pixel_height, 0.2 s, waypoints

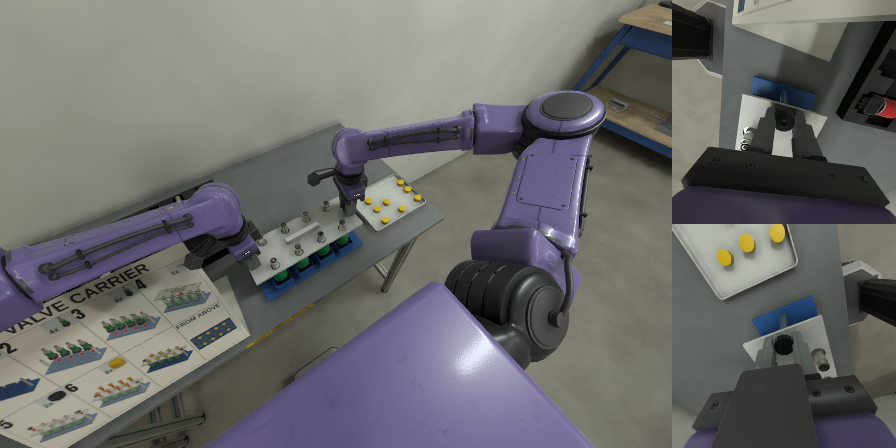R 32 537 418, 0 100 0, 38 0 -93, 27. L -211 537 256, 0 100 0, -64 0 77, 26. Base. Head -33 56. Camera 667, 0 83 56, 100 0 0

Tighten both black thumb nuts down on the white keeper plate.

R347207130500503500473 L249259129499504500474 B500500500
